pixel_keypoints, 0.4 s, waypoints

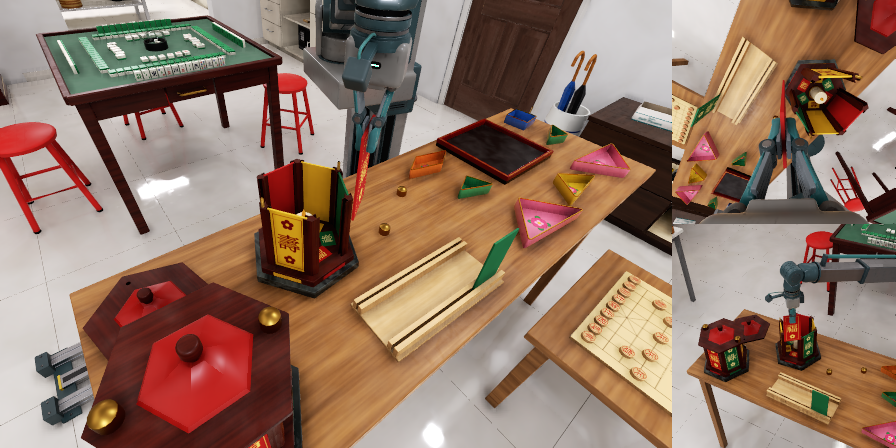R 44 -121 481, -5 72 69, -96 -23 17, 3. Base. Camera 577, 5 -72 -69

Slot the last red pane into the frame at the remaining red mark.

R502232527501368517493361528 B500500500
